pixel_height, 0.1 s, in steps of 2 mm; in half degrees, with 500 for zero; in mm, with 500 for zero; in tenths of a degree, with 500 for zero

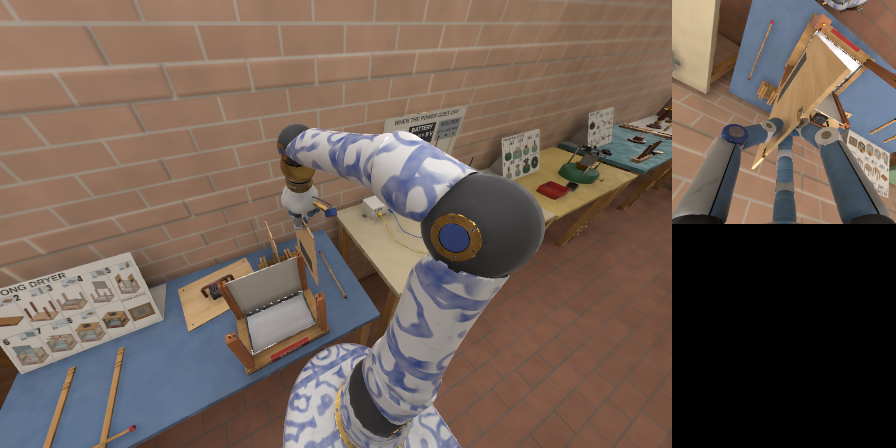R -97 413 468, -10 97 23, -89 2 -46, 0, tips 0 -9 146, 5 5 146, -5 5 145. Base. Camera 1617, 0 67 74, 100 0 0

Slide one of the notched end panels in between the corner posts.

R300226598498500500537t500528480i468480468m531481470 B500500500
